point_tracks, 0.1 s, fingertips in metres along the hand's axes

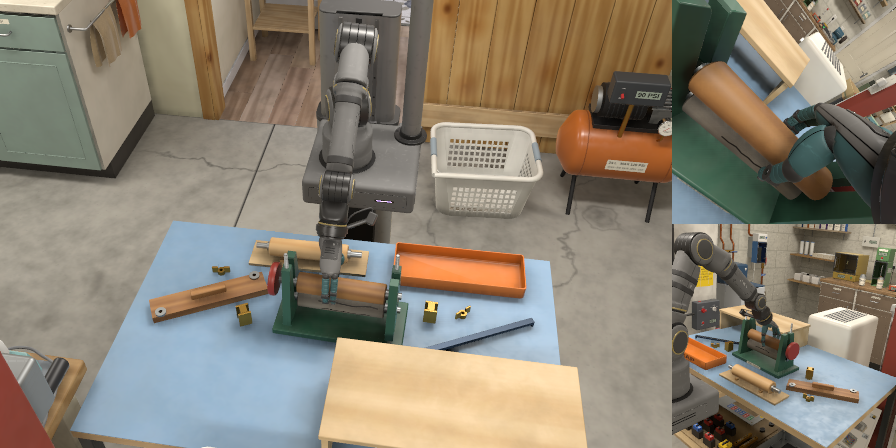R -7 135 1412, 0 73 68, -19 67 -72, 51, tips 13 7 105, 20 70 105, 6 70 106. Base. Camera 2024, 0 -73 -68
0: (331.7, 247.0, 1.331)
1: (335.1, 275.2, 1.438)
2: (328.4, 300.1, 1.387)
3 thumb: (0.013, 0.007, 0.105)
4 index: (0.020, 0.070, 0.105)
5 middle: (0.006, 0.070, 0.106)
base: (0.000, 0.000, 0.000)

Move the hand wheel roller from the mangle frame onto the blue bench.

0: (330.7, 246.7, 1.329)
1: (334.2, 276.1, 1.434)
2: (328.1, 298.7, 1.388)
3 thumb: (0.013, 0.010, 0.105)
4 index: (0.020, 0.066, 0.105)
5 middle: (0.006, 0.065, 0.106)
